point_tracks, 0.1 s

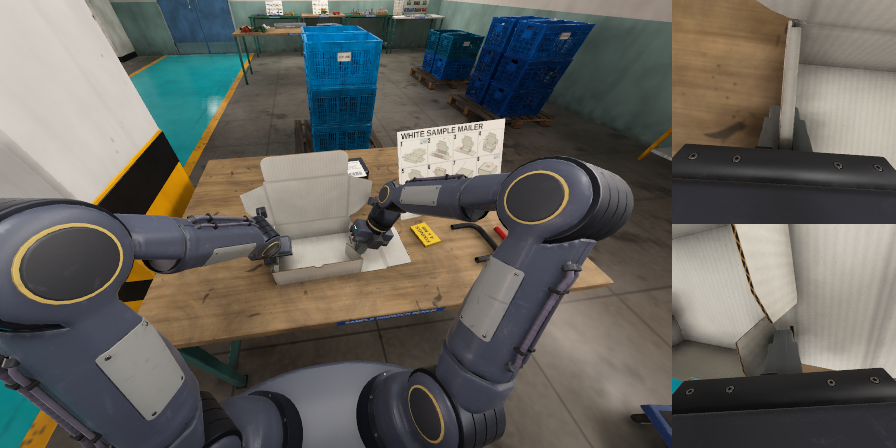R 63 92 685, -38 70 60, 91 16 39, 0. L -184 94 692, -9 30 95, 98 -12 13, 9. Base. Camera 592, 0 -68 -73
0: (374.7, 225.9, 0.613)
1: (352.6, 252.8, 0.681)
2: (358.3, 253.5, 0.689)
10: (267.7, 245.3, 0.578)
11: (280.1, 252.8, 0.694)
12: (270.6, 254.1, 0.690)
base: (0.000, 0.000, 0.000)

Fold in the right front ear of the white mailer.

0: (359.1, 231.1, 0.603)
1: (342.0, 259.6, 0.673)
2: (348.2, 260.0, 0.679)
10: (269.2, 248.9, 0.588)
11: (278.6, 254.5, 0.705)
12: (271.9, 255.4, 0.701)
